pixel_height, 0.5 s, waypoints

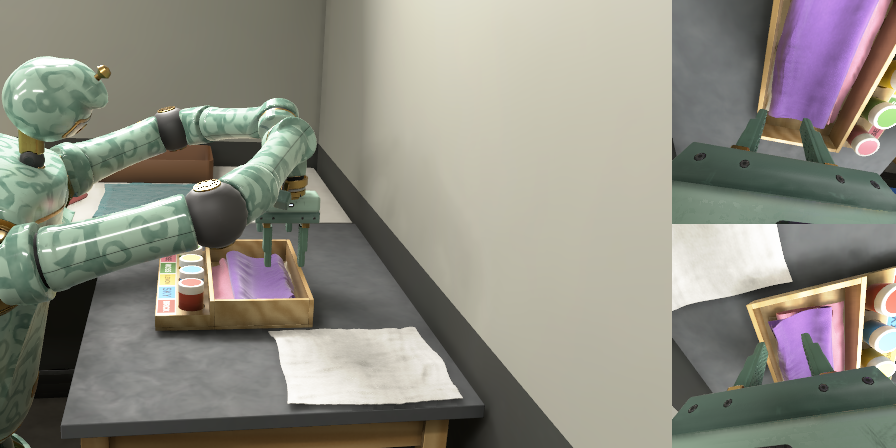R -63 475 1319, 0 100 0, -98 0 -19, 48. L -95 474 1515, 0 100 -1, -98 0 -18, 47. Base. Camera 585, 2 29 96, 100 -6 0

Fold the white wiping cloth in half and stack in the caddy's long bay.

R283258113500500499504 L273224114501500500505 B500500500
